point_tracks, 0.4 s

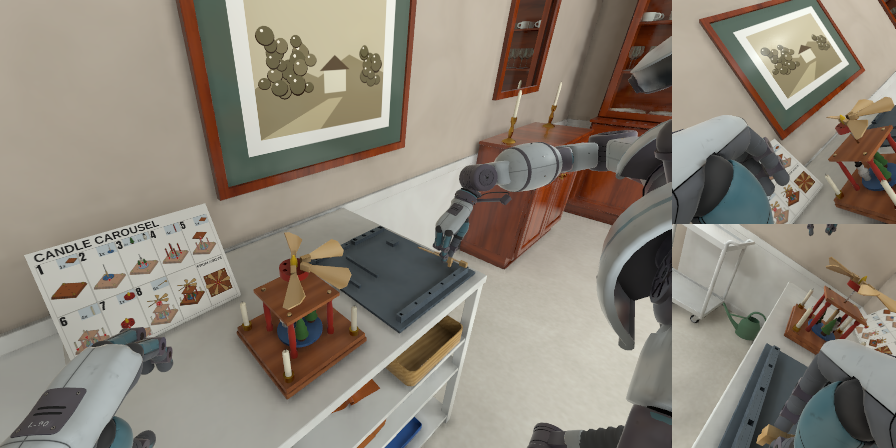R 338 95 987, -3 90 43, -81 23 -54, 0, tips 21 43 153, 24 70 155, 9 55 79. L -226 213 390, -5 52 85, 10 85 -51, 62, tips 22 -17 153, 30 -99 154, 6 -99 154. Camera 664, -2 -88 -47
0: (452.9, 218.4, 0.936)
1: (447.5, 253.1, 0.992)
2: (443.4, 255.0, 0.982)
3: (0.021, 0.043, 0.153)
4: (0.024, 0.070, 0.155)
5: (0.009, 0.055, 0.079)
10: (88.1, 392.5, 0.287)
11: (141.2, 439.8, 0.369)
12: (154.3, 363.0, 0.411)
13: (0.022, -0.017, 0.153)
14: (0.030, -0.099, 0.154)
15: (0.006, -0.099, 0.154)

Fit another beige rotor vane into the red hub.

0: (431.3, 208.5, 0.882)
1: (426.6, 245.6, 0.940)
2: (422.4, 247.7, 0.928)
3: (0.023, 0.055, 0.149)
4: (0.026, 0.056, 0.150)
10: (87.6, 392.7, 0.288)
11: (140.7, 439.9, 0.370)
12: (153.9, 363.1, 0.412)
14: (0.030, -0.100, 0.155)
15: (0.006, -0.099, 0.155)
